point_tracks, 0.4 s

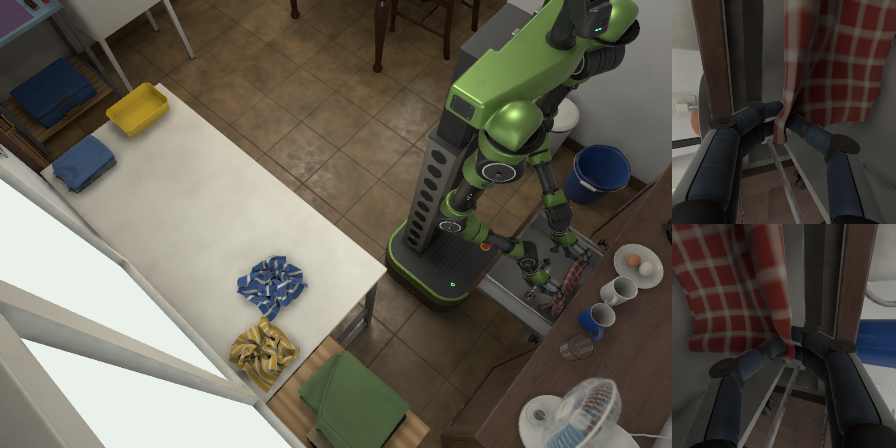R 825 269 1694, 74 67 5, 23 -19 -96, 0, tips 0 -7 142, 12 7 144, -12 7 144. L 948 141 1749, 65 76 1, -23 19 95, 0, tips 0 8 142, 12 -9 144, -12 -8 144. Base. Camera 1827, -3 -42 -91
0: (533.8, 274.1, 1.688)
1: (555.4, 295.6, 1.703)
2: (559.1, 295.4, 1.684)
3: (0.000, -0.007, 0.142)
4: (0.012, 0.007, 0.144)
5: (-0.012, 0.007, 0.144)
10: (562.0, 236.1, 1.748)
11: (580.3, 260.1, 1.759)
12: (584.2, 259.6, 1.740)
13: (0.000, 0.008, 0.142)
14: (0.012, -0.009, 0.144)
15: (-0.012, -0.008, 0.144)
base: (0.000, 0.000, 0.000)

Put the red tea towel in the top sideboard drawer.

0: (529.8, 269.1, 1.681)
1: (547.0, 290.1, 1.717)
2: (551.2, 290.5, 1.698)
3: (0.000, 0.010, 0.132)
4: (0.012, -0.007, 0.138)
5: (-0.012, -0.007, 0.138)
10: (558.3, 230.7, 1.740)
11: (571.8, 254.8, 1.772)
12: (576.3, 254.9, 1.753)
13: (0.000, -0.010, 0.132)
14: (0.012, 0.006, 0.138)
15: (-0.012, 0.006, 0.138)
